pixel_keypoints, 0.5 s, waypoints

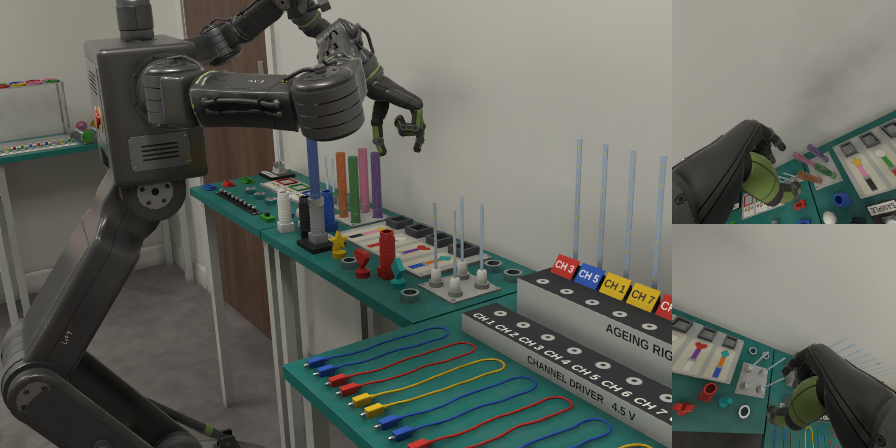R 117 -141 1442, 6 95 30, 98 -11 17, 32, tips 15 14 125, 15 79 126, 6 43 74, -10 40 66, -21 39 60. L 2 -341 1827, 6 95 30, -80 23 -55, 33, tips 15 -14 125, 15 -80 125, 6 -44 74, -10 -40 66, -21 -39 60. Base. Camera 1352, -6 -95 -31

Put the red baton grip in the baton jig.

R550380571542471572564469566t500503500i500497500m500501500r500501500l501500500 L497200500492281501508277499t500498500i500504500m500500501r499500500l501500500 B500500500
